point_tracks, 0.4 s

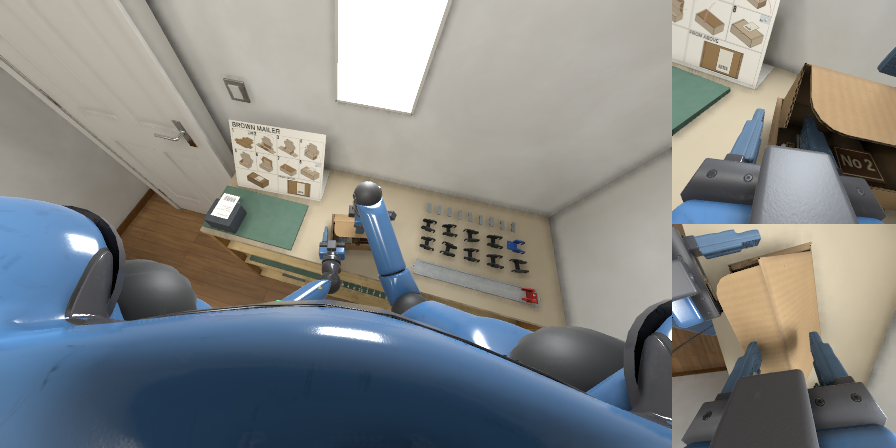R 89 -8 823, 2 32 95, 11 -94 31, 64. L -9 27 901, 5 -77 64, 100 1 -7, 50. Base. Head 9 63. Camera 1751, 0 -45 -89
0: (362.6, 208.5, 0.709)
1: (358.4, 231.9, 0.810)
2: (360.2, 210.3, 0.836)
10: (330.9, 255.5, 0.825)
11: (341.5, 229.9, 0.899)
12: (324.2, 229.7, 0.904)
base: (0.000, 0.000, 0.000)
head: (0.151, 1.099)

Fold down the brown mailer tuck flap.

0: (363.8, 208.4, 0.719)
1: (359.9, 232.4, 0.817)
2: (360.4, 211.1, 0.846)
10: (326.4, 265.8, 0.796)
11: (337.6, 238.7, 0.872)
12: (319.7, 238.4, 0.876)
